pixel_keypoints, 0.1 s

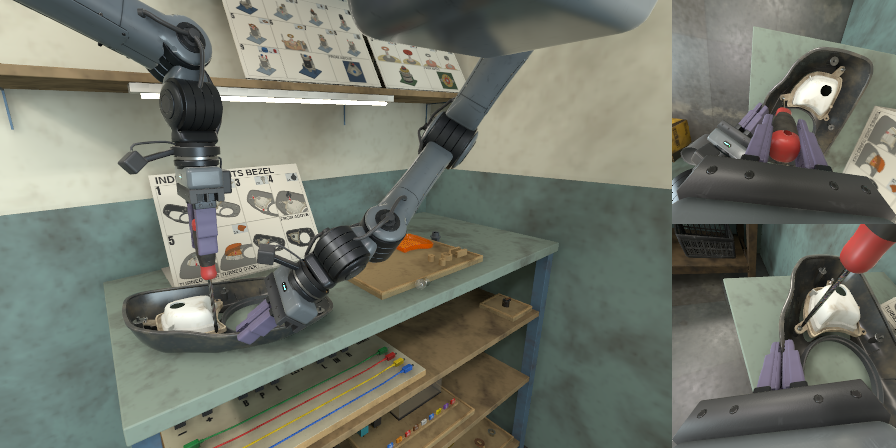R -146 179 574, -75 64 17, -34 -59 73, 6. L -211 30 554, -1 97 25, -56 -21 80, 32. Base. Camera 1217, -2 -96 -26

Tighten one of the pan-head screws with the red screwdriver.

R464595501413667505410652498 L360413502364525472373527529
